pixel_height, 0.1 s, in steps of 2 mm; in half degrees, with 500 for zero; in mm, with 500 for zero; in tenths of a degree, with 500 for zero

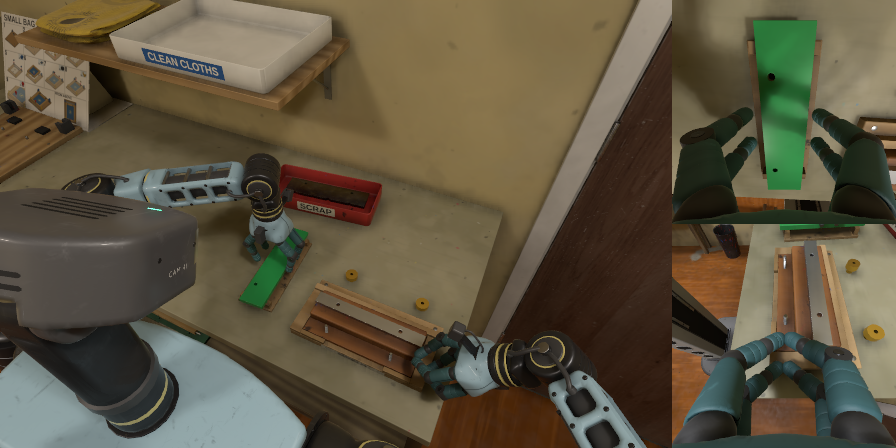R 137 673 309, -65 69 32, 45 0 90, 0, tips 18 -6 131, 19 8 130, -19 5 130, -19 -8 130. L -146 694 571, 0 100 0, 92 0 -39, 61, tips 18 37 131, 19 -40 131, -19 -39 131, -19 39 131. Base. Camera 1538, -2 72 69, 100 2 0

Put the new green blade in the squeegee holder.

R425364432500500500501t500502499i500497498m500497499r500503499 L276257417500500500491t500495500i500505500m500505500r500495500 B500500500
